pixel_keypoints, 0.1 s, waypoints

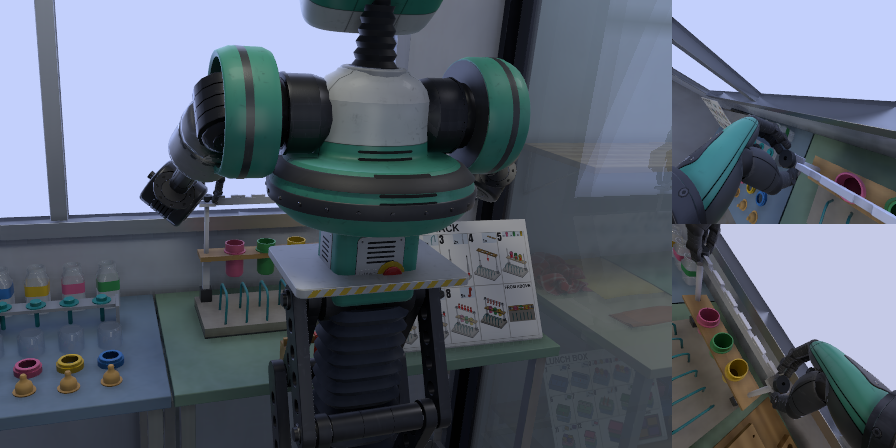R -30 -81 1656, -5 95 32, -73 -25 63, 28, tips 15 25 124, 24 68 126, 6 69 126, -10 40 66, -22 39 59. L -312 -65 1558, -5 95 30, 95 14 -29, 30, tips 15 -25 125, 24 -70 125, 6 -69 125, -9 -40 66, -21 -39 59. Base. Camera 724, 6 -95 -31

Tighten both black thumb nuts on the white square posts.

R490382500492453502483449498t501510498i499493499m500493498r500500499l500500499 L370385500377460499362456500t500498500i500502500m501500500r500500500l499500499 B500500500
